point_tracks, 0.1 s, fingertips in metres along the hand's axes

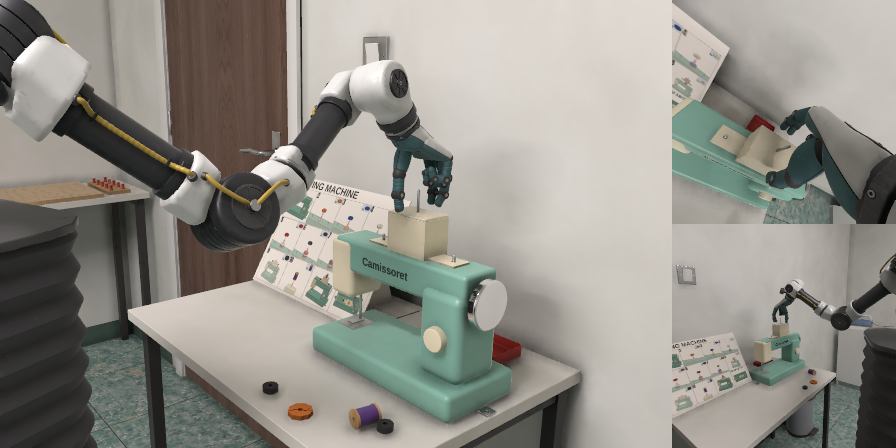R 141 -40 1110, -1 97 24, 79 -14 60, 70, tips 14 4 125, 24 89 125, 6 89 126, -10 40 66, -21 39 60. Base. Camera 559, 1 -97 -24
0: (419.5, 129.8, 1.081)
1: (397.6, 203.2, 1.083)
2: (435.2, 196.9, 1.137)
3 thumb: (0.014, 0.004, 0.125)
4 index: (0.024, 0.089, 0.125)
5 middle: (0.006, 0.089, 0.126)
6 ring: (-0.010, 0.040, 0.066)
7 little: (-0.021, 0.039, 0.060)
base: (0.000, 0.000, 0.000)

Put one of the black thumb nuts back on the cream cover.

0: (410.3, 122.7, 1.084)
1: (393.4, 195.2, 1.091)
2: (421.7, 190.7, 1.133)
3 thumb: (0.015, 0.015, 0.125)
4 index: (0.024, 0.077, 0.125)
5 middle: (0.006, 0.077, 0.126)
